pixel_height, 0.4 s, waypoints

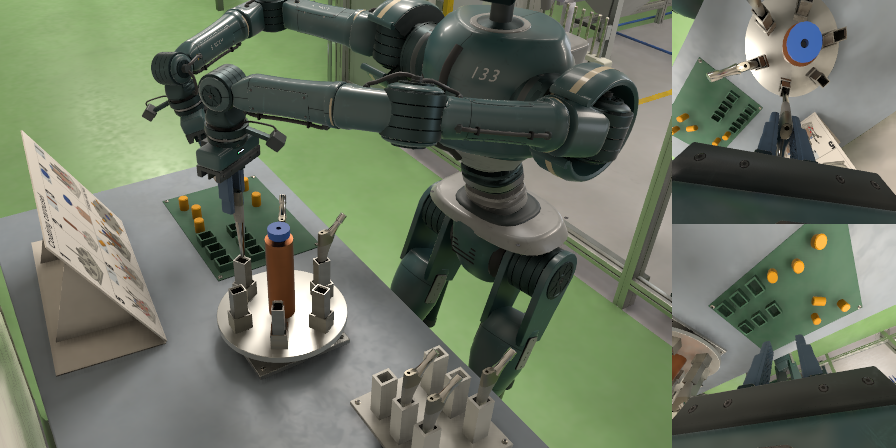R -248 713 1259, 29 96 5, -18 1 98, 32. L -170 644 983, -1 100 -1, -49 -1 -87, 16. Base. Camera 895, 1 57 82, 100 -1 0

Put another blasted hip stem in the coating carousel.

L233224205500500500484 B500500500
